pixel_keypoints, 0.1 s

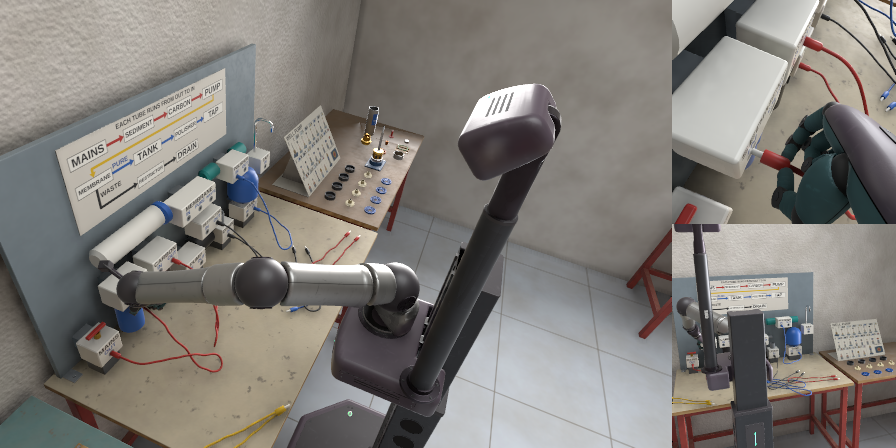R -536 231 1180, -52 68 51, 32 -41 86, 0, tips 15 37 105, 18 57 108, 7 45 62, -10 43 56, -22 42 50. Base. Camera 1161, 14 -78 -62

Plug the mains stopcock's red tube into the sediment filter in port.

R313581500298625501303618501t507528475i509465467m500500500r500500500l501499501 B500500500
